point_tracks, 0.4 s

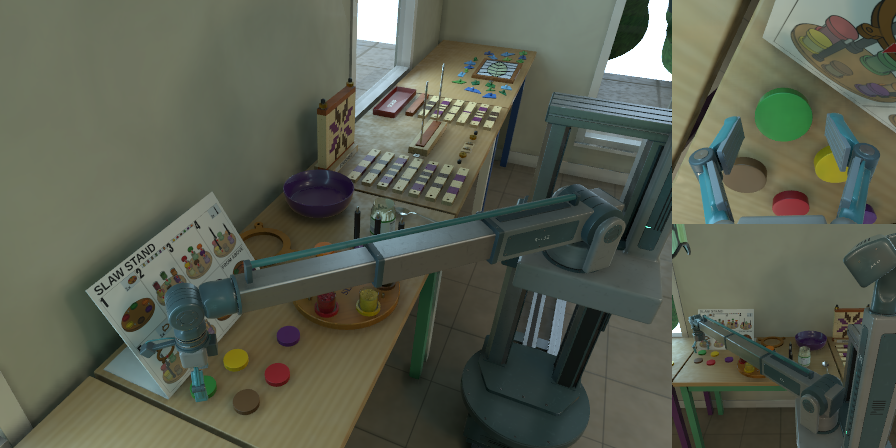R -296 347 1139, 0 82 58, -19 -57 80, 77. Base. Camera 971, 0 -82 -58
0: (192.3, 342.9, 1.069)
1: (200.6, 398.3, 1.100)
2: (201.3, 362.7, 1.178)
base: (0.000, 0.000, 0.000)

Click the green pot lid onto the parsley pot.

0: (193.8, 347.9, 1.078)
1: (201.9, 402.7, 1.109)
2: (202.5, 367.1, 1.187)
